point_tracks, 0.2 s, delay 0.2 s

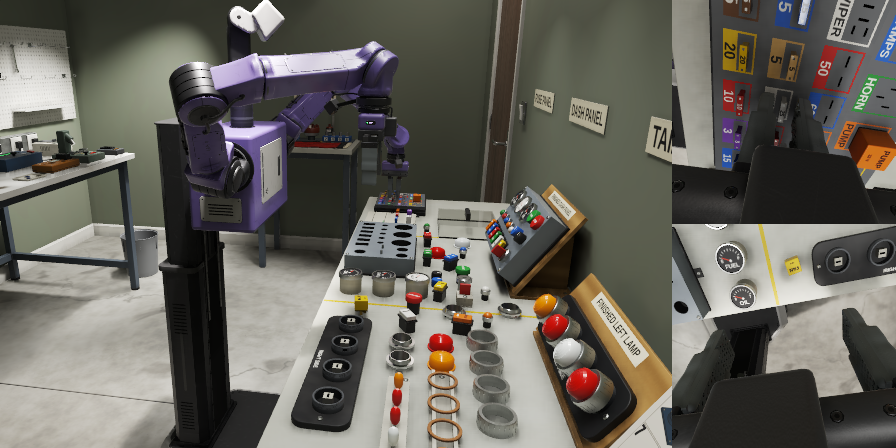R 73 -102 1093, -1 96 29, -17 28 -94, 94. L 217 -111 2005, -1 96 29, 99 6 -16, 18. Base. Camera 520, 1 -96 -29
0: (372.5, 112.9, 1.058)
1: (373.5, 167.6, 1.147)
2: (367.7, 178.5, 1.039)
10: (394.4, 161.5, 1.970)
11: (398.1, 193.6, 2.002)
12: (388.0, 193.1, 2.008)
base: (0.000, 0.000, 0.000)

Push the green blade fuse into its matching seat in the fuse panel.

0: (372.6, 113.1, 1.058)
1: (373.6, 167.8, 1.147)
2: (367.8, 178.7, 1.039)
10: (394.1, 157.8, 1.957)
11: (397.8, 190.1, 1.988)
12: (387.6, 189.6, 1.994)
